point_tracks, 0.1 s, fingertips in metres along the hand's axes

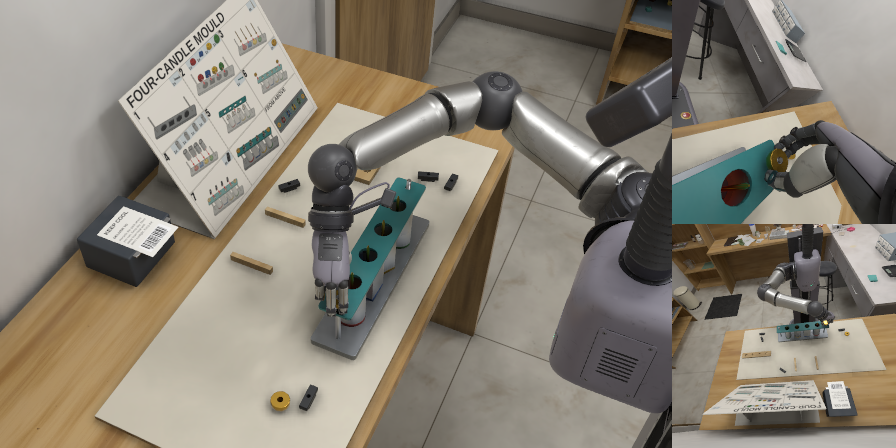R 3 111 1199, 0 68 73, -5 73 -68, 22, tips 11 23 104, 20 58 105, 5 57 105, -8 34 54. Base. Camera 1063, 0 -69 -72
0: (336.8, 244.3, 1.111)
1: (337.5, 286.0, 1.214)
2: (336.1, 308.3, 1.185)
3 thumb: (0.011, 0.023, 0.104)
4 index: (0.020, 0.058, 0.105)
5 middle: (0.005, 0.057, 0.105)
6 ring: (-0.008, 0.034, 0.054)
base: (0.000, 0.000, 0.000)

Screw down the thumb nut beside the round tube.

0: (337.5, 243.4, 1.111)
1: (342.6, 291.1, 1.205)
2: (331.7, 302.8, 1.190)
3 thumb: (0.015, 0.042, 0.098)
4 index: (0.018, 0.047, 0.102)
5 middle: (0.005, 0.046, 0.101)
6 ring: (-0.008, 0.034, 0.052)
